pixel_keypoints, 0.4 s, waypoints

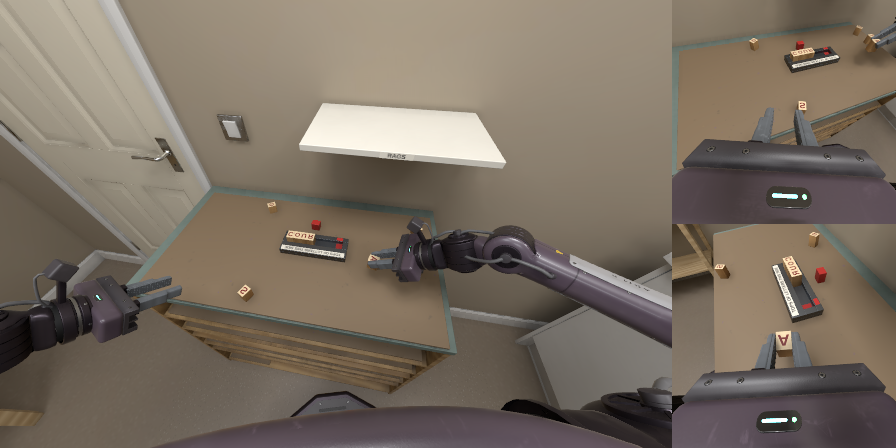R 103 94 588, -73 18 66, 39 -67 63, 21. L -347 131 467, 46 -11 88, 82 42 -38, 29. Base. Camera 1480, 0 -68 -74

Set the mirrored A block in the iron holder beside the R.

R550545506515540553523530534 L251631500 B500500500
